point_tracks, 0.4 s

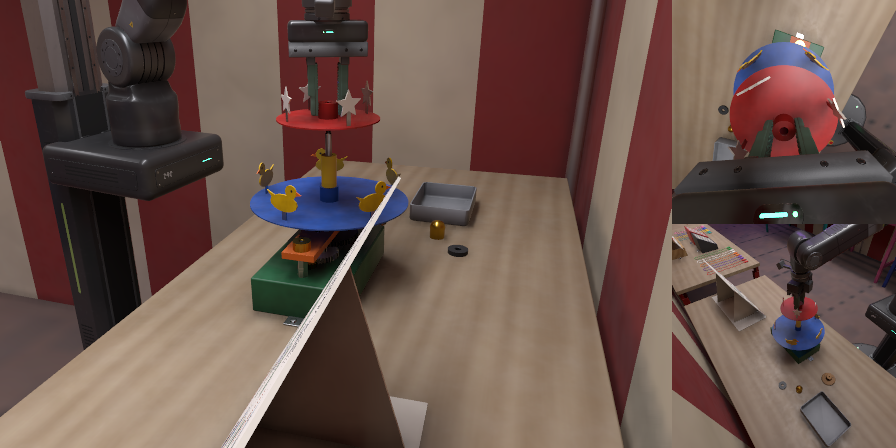R -12 -175 832, 0 93 38, -100 3 -7, 29. Base. Camera 426, -1 -93 -38
0: (326.2, 20.0, 0.786)
1: (343.5, 105.3, 0.834)
2: (310.5, 105.9, 0.830)
base: (0.000, 0.000, 0.000)

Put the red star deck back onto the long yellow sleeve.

0: (326.5, 22.6, 0.789)
1: (334.0, 107.7, 0.835)
2: (320.5, 108.0, 0.834)
